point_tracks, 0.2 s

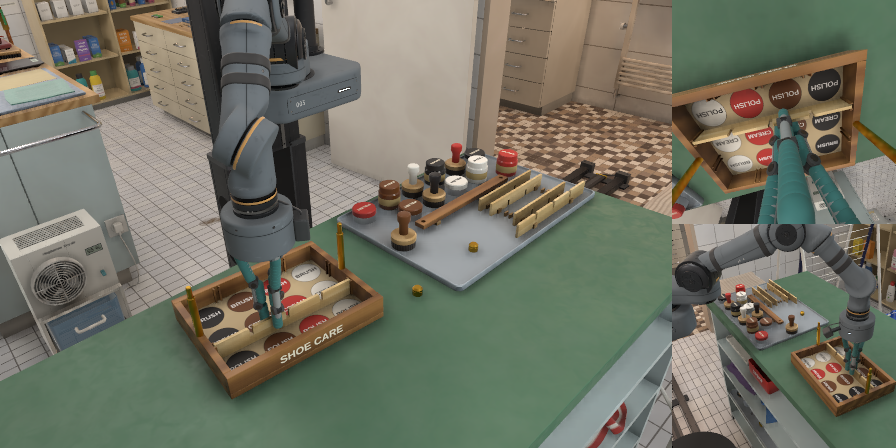R -100 146 844, 6 85 52, -42 50 -76, 10. Base. Camera 602, -5 -85 -53
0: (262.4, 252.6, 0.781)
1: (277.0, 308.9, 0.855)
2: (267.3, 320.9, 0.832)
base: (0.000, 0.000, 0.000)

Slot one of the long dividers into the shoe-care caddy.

0: (262.4, 252.7, 0.783)
1: (278.8, 306.8, 0.861)
2: (265.5, 323.2, 0.829)
